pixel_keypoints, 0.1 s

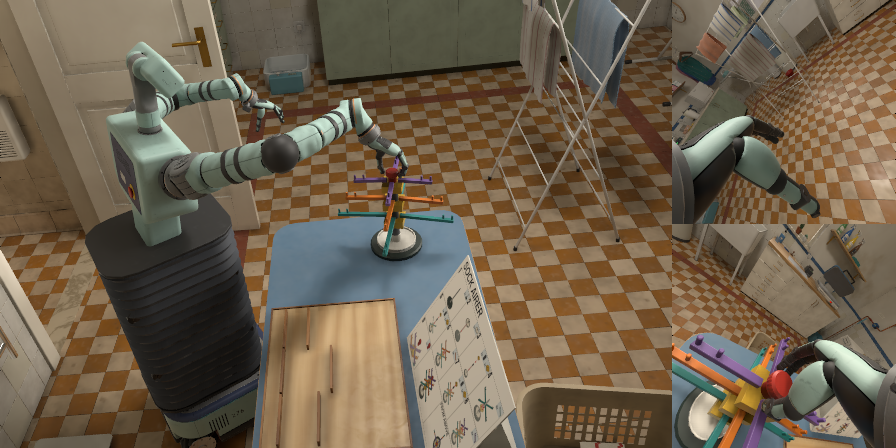R 155 -146 1782, 10 79 61, 92 16 -36, 40, tips 12 13 104, 20 65 105, 5 66 106. L -237 -357 2305, 10 79 61, -85 39 -36, 81, tips 13 10 103, 18 -89 104, 3 -90 105. Base. Camera 1256, -10 -78 -61

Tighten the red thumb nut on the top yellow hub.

R552365499542423494567418505t501500500i500500500m500500500 L428306500 B500500500
